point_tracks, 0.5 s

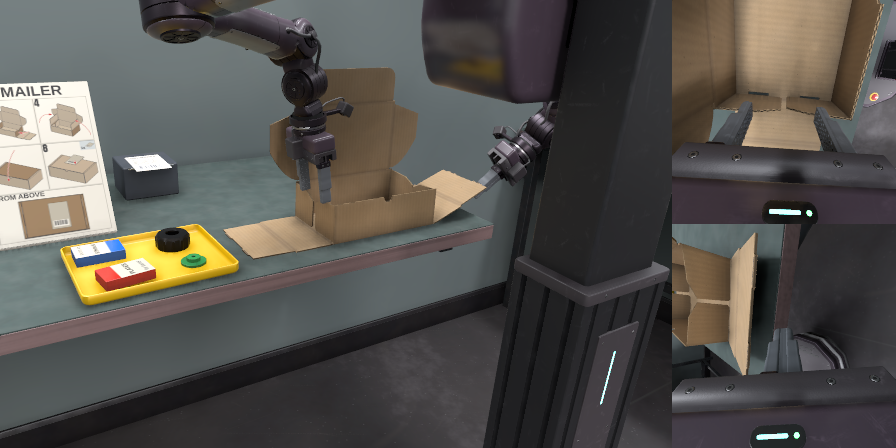R 327 -75 1340, -73 68 11, 49 40 77, 0. L -42 -67 1129, 7 89 45, 52 35 -78, 71. Base. Camera 447, 4 -93 -37
0: (514.3, 155.5, 1.327)
1: (473.9, 189.0, 1.333)
2: (476.5, 192.8, 1.348)
10: (308.3, 130.2, 1.075)
11: (325.7, 196.3, 1.093)
12: (302.8, 182.2, 1.164)
base: (0.000, 0.000, 0.000)

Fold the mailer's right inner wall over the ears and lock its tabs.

0: (497.1, 131.5, 1.296)
1: (455.4, 164.7, 1.293)
2: (459.9, 171.8, 1.317)
10: (307.7, 135.5, 1.079)
11: (325.5, 201.3, 1.095)
12: (302.5, 187.3, 1.168)
